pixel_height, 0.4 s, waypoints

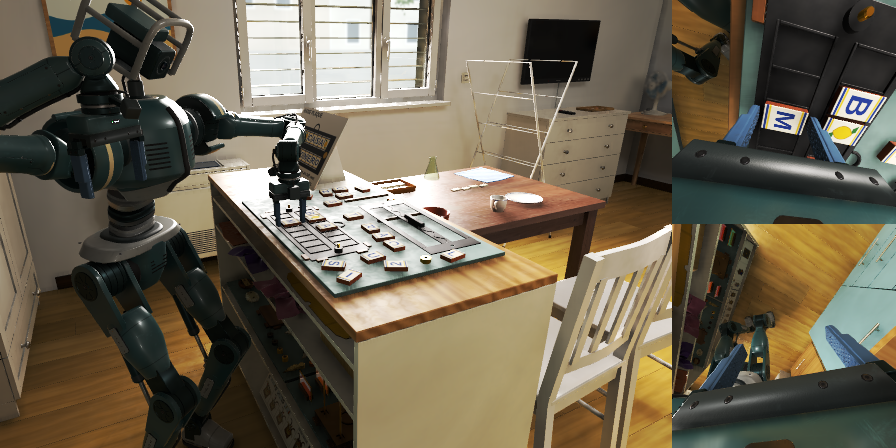R -392 225 807, 0 100 0, -37 0 -93, 110. L -139 491 1324, -1 100 0, 89 1 45, 66. Base. Camera 522, 0 36 93, 100 0 0

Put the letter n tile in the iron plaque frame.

R115181297 L290213050500499500500 B500500500
